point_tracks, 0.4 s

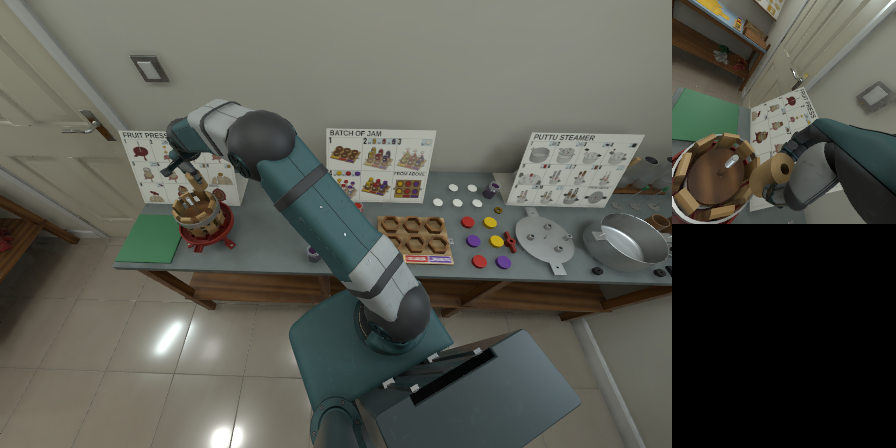R -453 -152 801, 0 53 85, -77 -54 33, 36, tips 16 20 124, 21 72 125, 4 70 125. Base. Head -25 58. Camera 891, 0 -53 -85
0: (172.0, 145.5, 0.699)
1: (197.9, 179.4, 0.792)
2: (187.6, 171.0, 0.811)
3: (0.016, 0.020, 0.124)
4: (0.021, 0.072, 0.125)
5: (0.004, 0.070, 0.125)
base: (0.000, 0.000, 0.000)
head: (-0.429, 1.013)

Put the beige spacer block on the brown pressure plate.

0: (152.4, 154.8, 0.674)
1: (180.5, 187.1, 0.771)
2: (172.1, 181.2, 0.783)
3: (0.017, 0.039, 0.120)
4: (0.020, 0.059, 0.123)
5: (0.004, 0.063, 0.123)
head: (-0.430, 1.013)
